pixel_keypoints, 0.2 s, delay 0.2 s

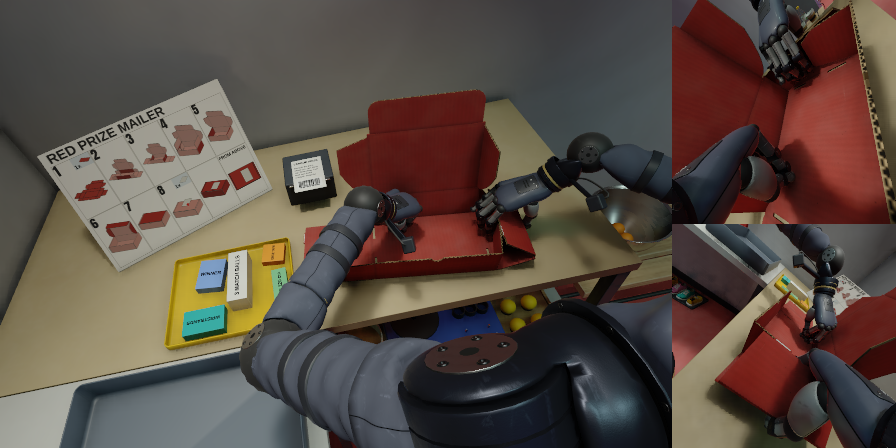R 358 10 885, 1 65 76, -100 2 -1, 52, tips 17 10 124, 21 73 125, 4 80 125, -12 83 122, -27 105 102. L 148 14 932, 3 48 88, -78 56 -28, 0, tips 8 -40 122, 19 -34 119, 4 -51 125, -13 -47 121, -27 -47 108. Base. Camera 739, -13 -65 -75

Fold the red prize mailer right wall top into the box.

R667449509668506505638510506t499499501i500501500m500497501r500496500l499499501 L570475513562519510568513510t510471487i499505497m500511495r501504498l500500501 B500500499
